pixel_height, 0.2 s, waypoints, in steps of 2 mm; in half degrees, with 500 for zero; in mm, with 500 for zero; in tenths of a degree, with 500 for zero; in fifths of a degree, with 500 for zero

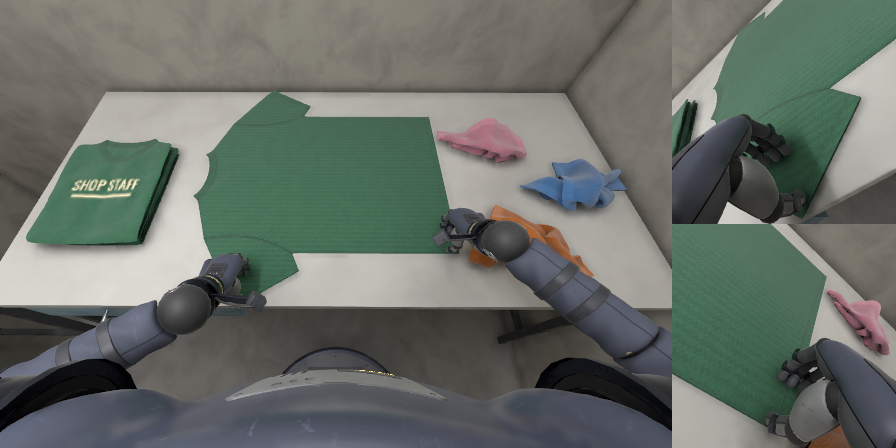R 279 646 329, 0 100 0, 1 0 100, 38, tips 15 20 124, 21 73 126, 4 73 125, -12 74 122, -27 76 109. L -215 641 212, 0 100 0, 0 0 -100, 45, tips 15 -17 125, 21 -77 126, 4 -77 125, -12 -77 122, -27 -80 109. Base. Head 0 60. Camera 1463, 0 87 50, 100 0 0

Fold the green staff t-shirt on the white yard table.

R446238407500500500501t500500500i500500500m500500500r500500500l500500500 L241283410500500500501t500499500i500501500m500500499r500500500l500500500 B500500500
